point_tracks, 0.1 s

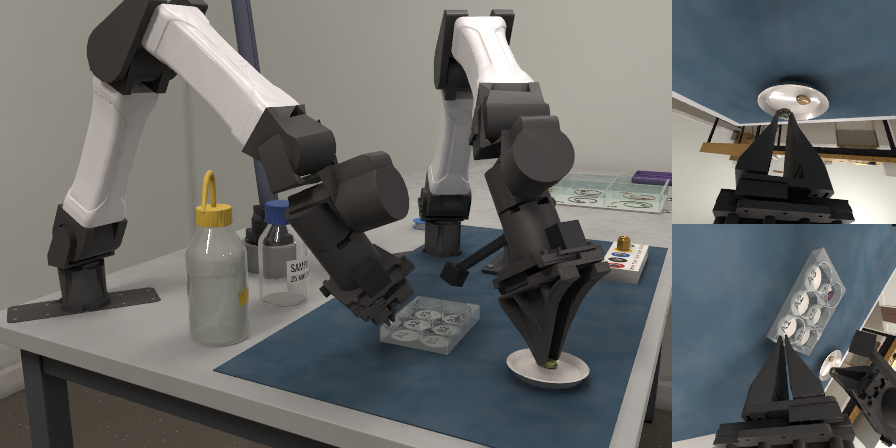R 59 110 792, 54 74 39, 76 -63 15, 4. L 218 134 693, 26 93 -26, 89 -12 45, 14. Camera 320, -1 -97 -23
0: (329.7, 241.4, 0.745)
1: (377.0, 321.5, 0.790)
2: (392.0, 308.3, 0.794)
10: (506.5, 243.2, 0.724)
11: (555.8, 347.5, 0.700)
12: (531.6, 354.2, 0.685)

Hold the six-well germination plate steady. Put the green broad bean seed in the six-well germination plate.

0: (329.7, 241.2, 0.745)
1: (376.9, 321.4, 0.790)
2: (392.1, 308.0, 0.793)
10: (495.4, 219.2, 0.731)
11: (543.5, 321.7, 0.707)
12: (520.2, 327.5, 0.693)
